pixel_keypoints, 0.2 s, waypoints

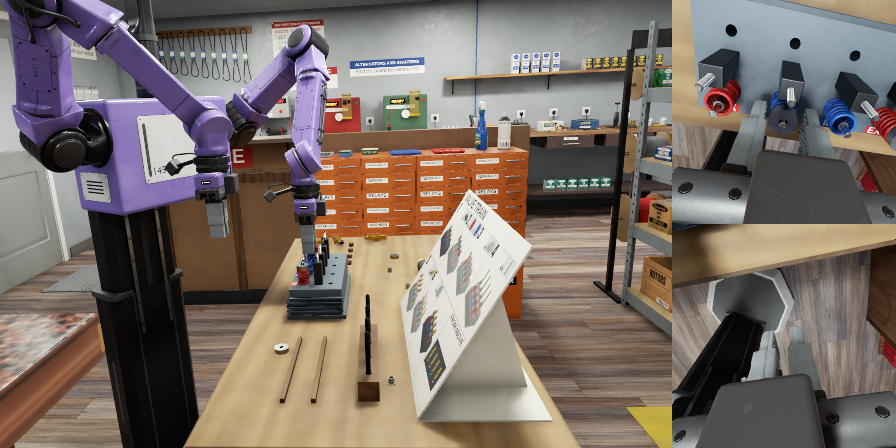R -237 14 992, 5 97 25, -7 25 -97, 13. L -65 54 1189, 5 97 25, -7 25 -97, 33. Base. Camera 474, -5 -97 -25

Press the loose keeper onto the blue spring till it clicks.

R377422500386506500381512500 L469456499 B500500500
